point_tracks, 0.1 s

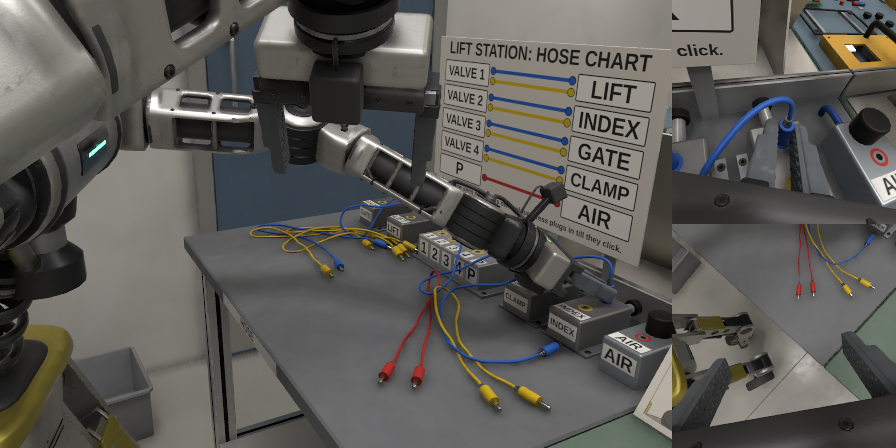R 10 -50 482, 4 63 77, 99 10 -13, 100. L 367 91 836, 88 45 17, 1 33 -94, 12. Base. Camera 431, 0 -94 -33
0: (343.3, 27.3, 0.389)
1: (274.2, 153.6, 0.490)
2: (423.2, 166.8, 0.474)
10: (529.5, 250.3, 0.815)
11: (606.0, 293.8, 0.821)
12: (596.0, 283.6, 0.851)
base: (0.000, 0.000, 0.000)

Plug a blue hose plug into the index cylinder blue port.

0: (346.3, 27.6, 0.390)
1: (276.3, 153.6, 0.490)
2: (425.3, 167.0, 0.475)
10: (527.8, 259.9, 0.820)
11: (600.1, 303.5, 0.832)
12: (594.0, 296.9, 0.851)
